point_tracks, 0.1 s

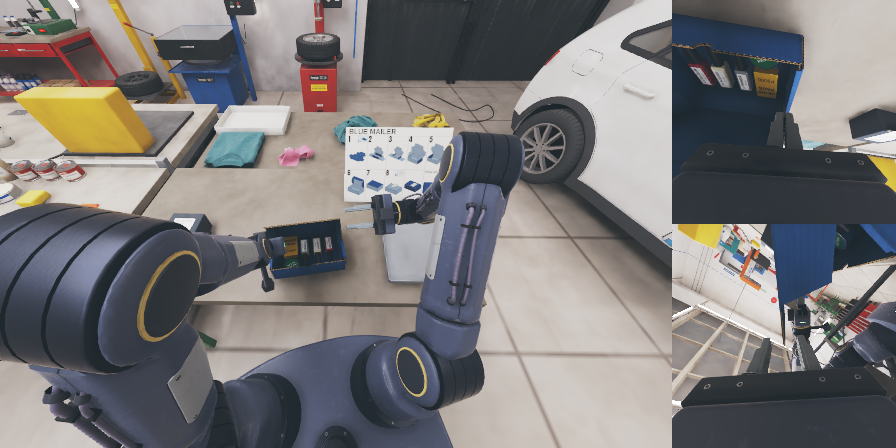R 38 -16 627, -99 11 -9, 11 99 0, 36. L -198 68 681, -9 3 100, -98 17 -10, 2. Base. Camera 1588, 0 -63 -78
0: (390.1, 212.7, 0.638)
1: (347.5, 207.3, 0.627)
2: (349.8, 227.3, 0.627)
10: (260.3, 248.9, 0.562)
11: (266.1, 246.0, 0.680)
12: (273.4, 244.7, 0.682)
base: (0.000, 0.000, 0.000)

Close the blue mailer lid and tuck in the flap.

0: (381.5, 212.8, 0.638)
1: (338.7, 207.4, 0.627)
2: (341.0, 227.4, 0.627)
10: (260.4, 248.8, 0.563)
11: (266.6, 246.0, 0.681)
12: (273.2, 244.8, 0.683)
